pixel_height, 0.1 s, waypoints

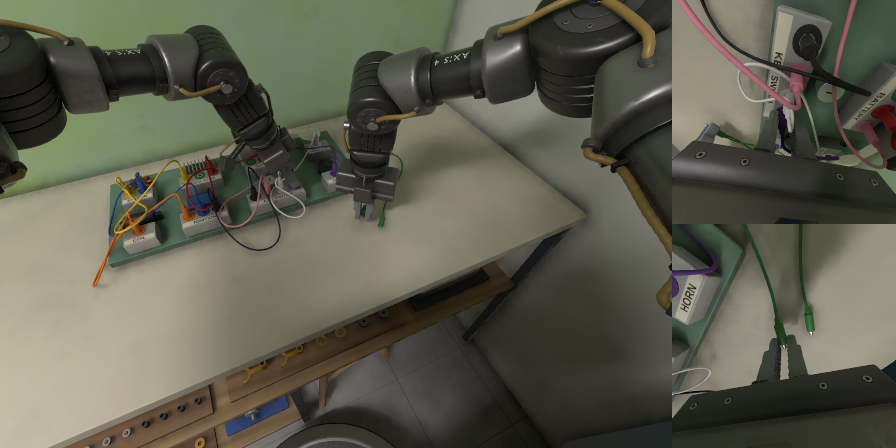R 58 499 445, -1 100 0, 96 1 -27, 11. L -97 468 521, 31 94 14, -41 0 91, 18. Base. Camera 535, 0 77 64, 100 0 0

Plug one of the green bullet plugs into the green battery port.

R357195088513484515489 L290176072500500500499 B500500501
